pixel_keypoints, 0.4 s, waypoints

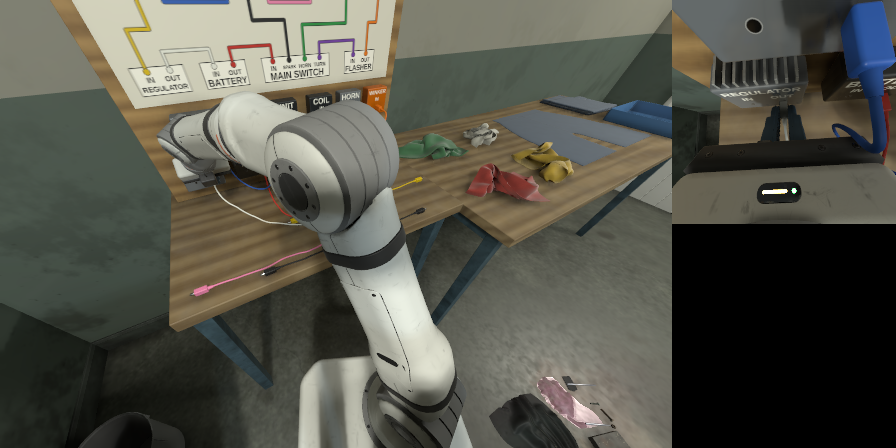R -350 -125 636, -29 16 94, 89 -32 33, 11. Base. Camera 1255, 0 -71 -70

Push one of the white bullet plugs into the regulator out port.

R365407503368436499385430506 B500500500
